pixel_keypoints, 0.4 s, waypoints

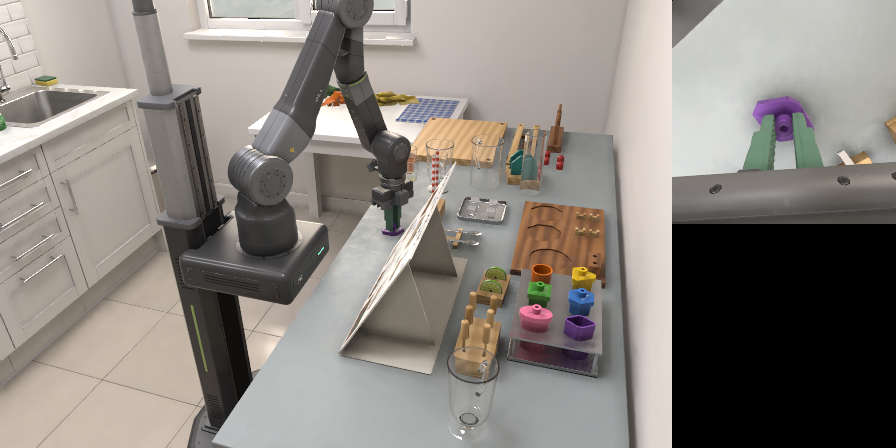R 156 1 1603, 6 86 50, 78 -35 51, 15. Base. Camera 1685, -6 -86 -50

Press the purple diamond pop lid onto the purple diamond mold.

R565406474563469477568465473 B500500500
